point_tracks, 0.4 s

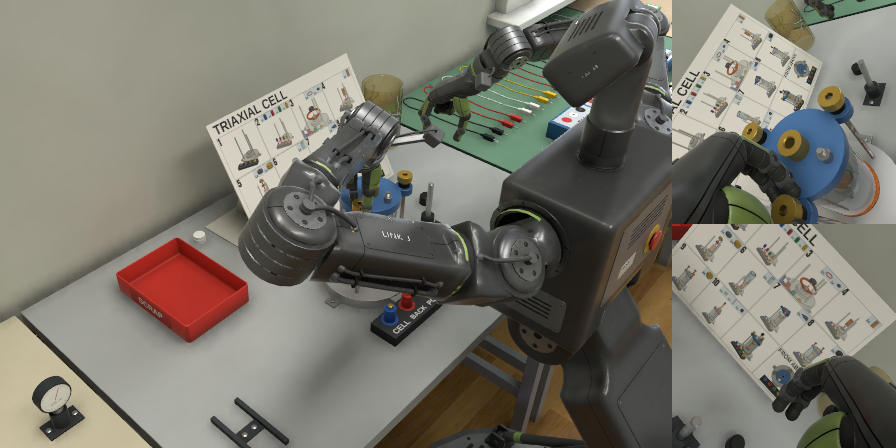R 220 -187 1481, 1 79 61, -91 -25 34, 38, tips 15 20 125, 23 73 125, 6 74 125, -10 40 66, -22 39 60. L 45 -34 1241, -2 82 57, 16 56 -81, 18, tips 17 -30 124, 25 -61 125, 5 -64 125, -10 -41 57, -22 -41 52. Base. Camera 965, 1 -79 -62
0: (448.5, 77.3, 1.408)
1: (456.9, 134.3, 1.471)
2: (429.7, 128.3, 1.491)
3: (0.015, 0.020, 0.125)
4: (0.023, 0.073, 0.125)
5: (0.006, 0.074, 0.125)
6: (-0.010, 0.040, 0.066)
7: (-0.022, 0.039, 0.060)
10: (364.1, 140.3, 1.173)
11: (363.3, 208.9, 1.225)
12: (359.1, 196.9, 1.256)
13: (0.017, -0.030, 0.124)
14: (0.025, -0.061, 0.125)
15: (0.005, -0.064, 0.125)
16: (-0.010, -0.041, 0.057)
17: (-0.022, -0.041, 0.052)
base: (0.000, 0.000, 0.000)

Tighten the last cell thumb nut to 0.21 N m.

0: (448.3, 77.5, 1.407)
1: (456.9, 134.5, 1.471)
2: (429.5, 128.5, 1.491)
7: (-0.021, 0.039, 0.060)
10: (364.0, 140.9, 1.171)
11: (356.5, 206.3, 1.231)
12: (363.7, 200.3, 1.247)
13: (0.015, -0.056, 0.114)
14: (0.022, -0.048, 0.121)
15: (0.005, -0.052, 0.119)
16: (-0.011, -0.043, 0.056)
17: (-0.022, -0.042, 0.051)
